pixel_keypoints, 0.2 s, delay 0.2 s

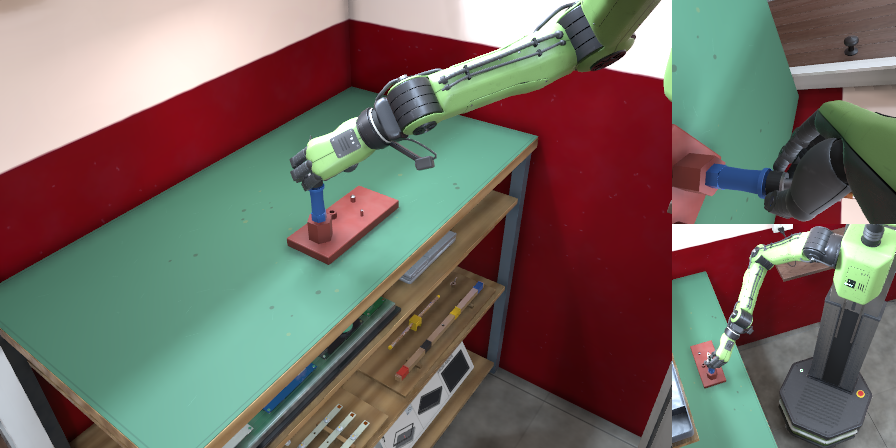R -32 -77 1032, -34 24 91, -84 35 -41, 21, tips 16 28 125, 21 64 126, 4 63 126, -13 62 122. Base. Camera 680, -5 -81 -58

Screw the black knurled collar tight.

R509395504486428498475435504t501523492i499488496m501495497r500495500 B500500500
